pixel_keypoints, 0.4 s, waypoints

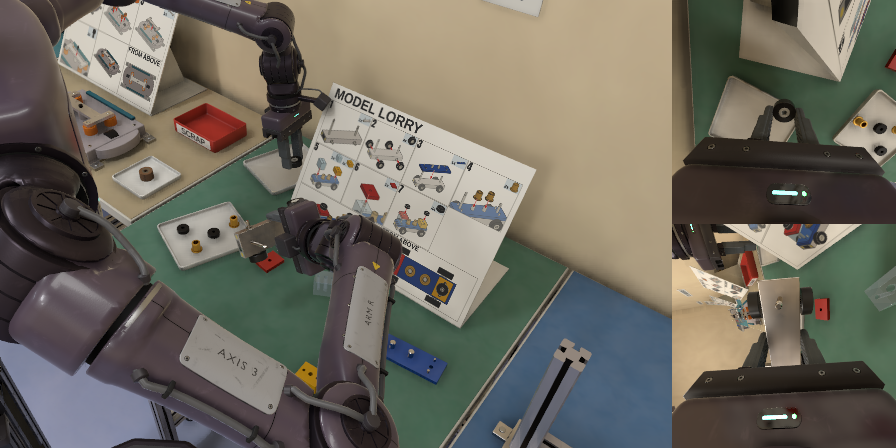R -99 11 1000, -53 -11 84, 26 92 28, 44. L -93 -139 1237, 7 80 60, -52 54 -66, 31. Base. Camera 807, 4 -74 -67

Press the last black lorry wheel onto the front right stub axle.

R477521499438486501446529498 L408332399421427392429421375 B500500500
